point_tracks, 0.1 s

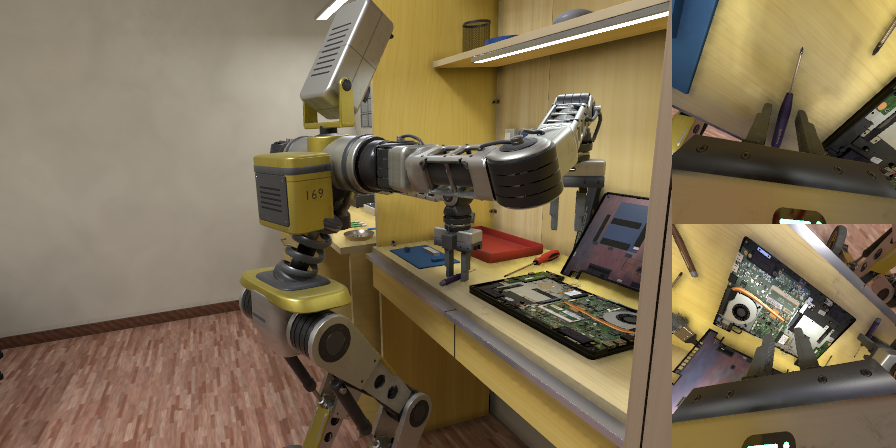R 440 -1 834, 5 97 22, -90 -5 43, 28. L 309 128 1111, 5 97 22, 64 14 -76, 34. Base. Camera 399, -5 -97 -22
0: (568.8, 159.6, 0.808)
1: (579.4, 223.3, 0.823)
2: (550.8, 222.2, 0.844)
10: (456.6, 227.6, 1.085)
11: (465.3, 275.8, 1.091)
12: (447.5, 271.1, 1.132)
base: (0.000, 0.000, 0.000)

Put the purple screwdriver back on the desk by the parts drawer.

10: (456.6, 226.6, 1.084)
11: (465.4, 274.8, 1.090)
12: (447.5, 270.2, 1.131)
